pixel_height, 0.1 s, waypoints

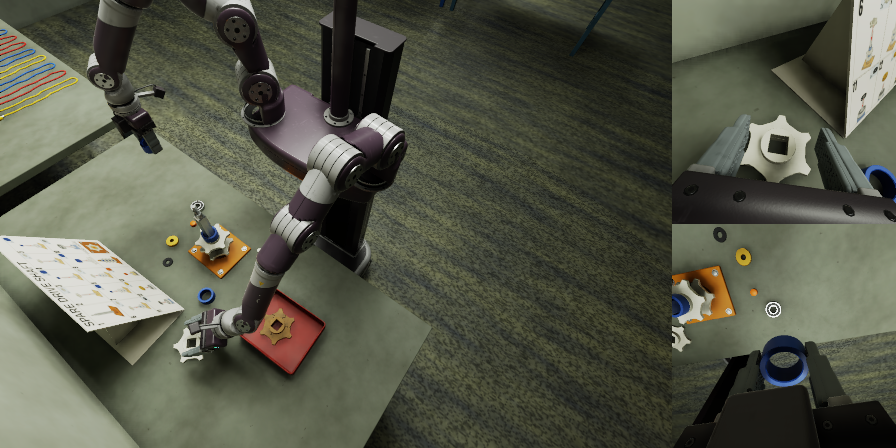R -507 687 674, 0 100 -1, -80 1 60, 47. L -362 927 186, -82 57 -12, -15 0 99, 72. Base. Camera 1001, 4 85 52, 100 -4 0

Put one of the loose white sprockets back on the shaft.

R149143315501499500490 L188339056 B500500500
